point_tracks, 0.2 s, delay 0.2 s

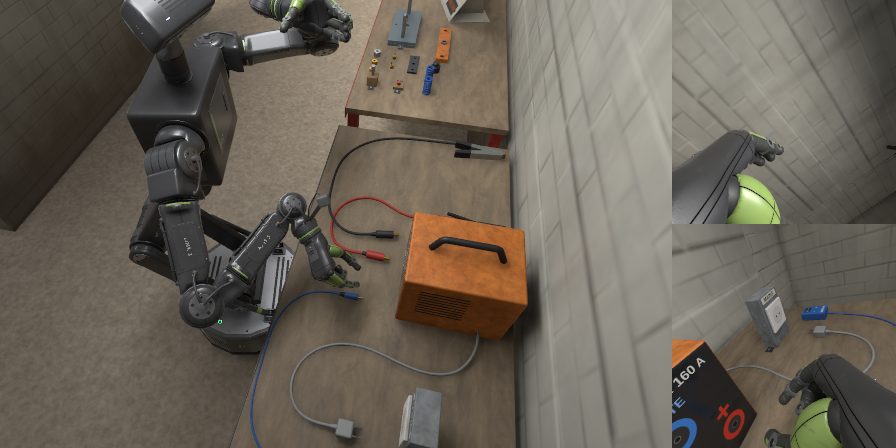R 46 123 1003, 80 42 44, -11 81 -57, 17, tips 15 24 124, 15 69 125, 6 43 74, -10 40 66, -22 39 60. L -40 -380 792, 6 75 -66, -99 10 2, 96, tips 15 12 123, 21 -106 124, 4 -106 125, -13 -107 122, -28 -104 102. Camera 1848, -1 -60 -80
0: (313.5, 254.9, 0.950)
1: (355.0, 267.4, 1.013)
2: (353.6, 280.9, 0.992)
3: (0.015, 0.024, 0.124)
4: (0.015, 0.069, 0.125)
5: (0.006, 0.043, 0.074)
6: (-0.010, 0.040, 0.066)
7: (-0.022, 0.039, 0.060)
10: (312.3, -1.3, 0.872)
11: (283.8, 26.5, 0.793)
12: (344.5, 20.0, 0.792)
13: (0.015, 0.012, 0.123)
14: (0.021, -0.106, 0.124)
15: (0.004, -0.106, 0.125)
16: (-0.013, -0.107, 0.122)
17: (-0.028, -0.104, 0.102)

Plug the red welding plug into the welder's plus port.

0: (300.8, 256.0, 0.981)
1: (340.0, 272.5, 1.044)
2: (337.1, 285.3, 1.023)
7: (-0.021, 0.039, 0.060)
10: (312.5, -1.1, 0.872)
11: (283.9, 26.6, 0.793)
12: (344.6, 20.0, 0.791)
